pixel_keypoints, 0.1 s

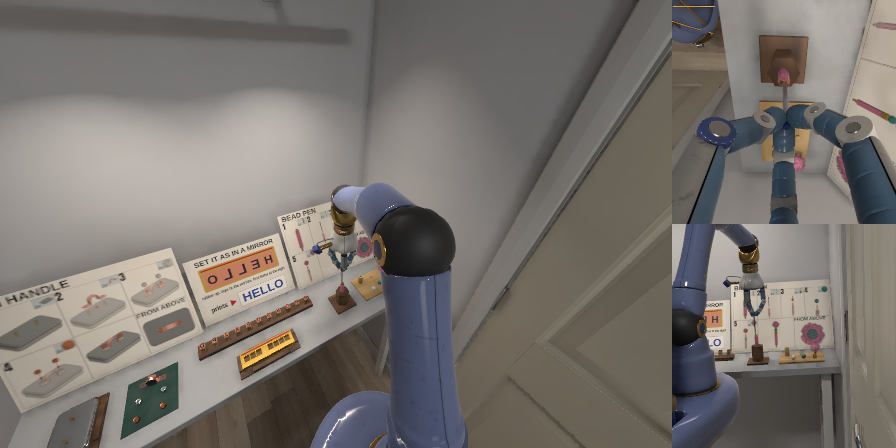R 22 137 731, -1 81 59, -4 -59 81, 1, tips 0 -7 146, 9 5 146, -6 4 146. Base. Camera 729, 0 -82 -58

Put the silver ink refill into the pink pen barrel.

R507528519506570523505567512t500508496i490494493m510496495
